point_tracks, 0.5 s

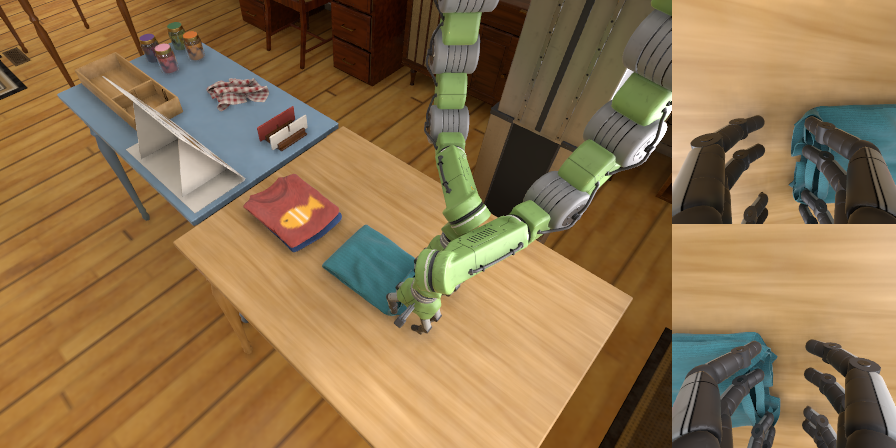R 252 137 1088, -7 64 77, 74 55 -39, 48, tips 18 -32 147, 18 32 146, -18 32 147, -18 -32 147. L 175 212 1036, -6 49 87, -74 -61 29, 44, tips 18 30 147, 18 -30 147, -18 -30 146, -18 31 147. Base. Camera 972, -4 -63 -78
0: (448.1, 249.5, 0.996)
1: (424.1, 269.6, 1.101)
2: (446.7, 286.0, 1.075)
3: (0.018, -0.032, 0.147)
4: (0.018, 0.032, 0.146)
5: (-0.018, 0.032, 0.147)
6: (-0.018, -0.032, 0.147)
10: (420.1, 294.5, 0.931)
11: (397.8, 303.1, 1.045)
12: (419.1, 321.0, 1.026)
13: (0.018, 0.030, 0.147)
14: (0.018, -0.030, 0.147)
15: (-0.018, -0.030, 0.146)
16: (-0.018, 0.031, 0.147)
base: (0.000, 0.000, 0.000)

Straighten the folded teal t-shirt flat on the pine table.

0: (446.8, 242.6, 0.984)
1: (422.6, 263.6, 1.089)
2: (445.4, 280.0, 1.062)
4: (0.018, 0.032, 0.147)
10: (419.9, 288.4, 0.916)
11: (397.1, 297.4, 1.030)
12: (420.2, 316.5, 1.010)
13: (0.018, 0.032, 0.147)
14: (0.018, -0.032, 0.147)
15: (-0.018, -0.032, 0.147)
16: (-0.018, 0.032, 0.147)
